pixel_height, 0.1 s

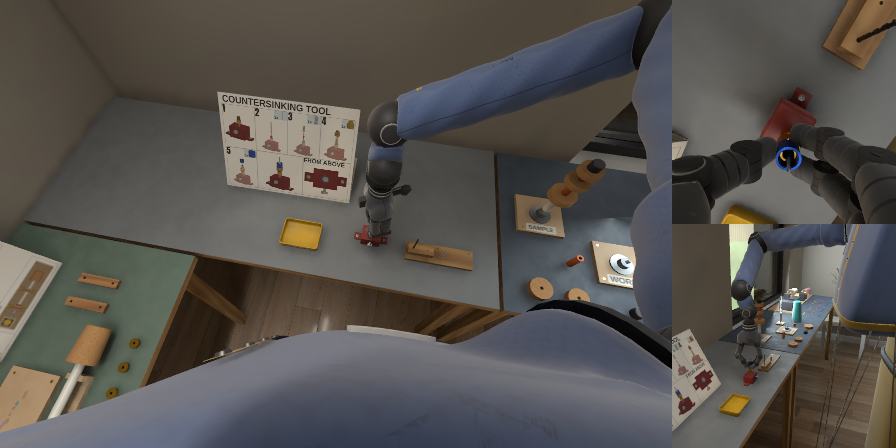R 104 819 423, 1 100 0, 24 0 -97, 9, tips 0 -16 176, 15 15 178, -15 15 178. Camera 915, 0 89 46, 100 0 0

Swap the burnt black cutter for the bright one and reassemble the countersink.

R372223096500451500491t500509496i500494497m500493498
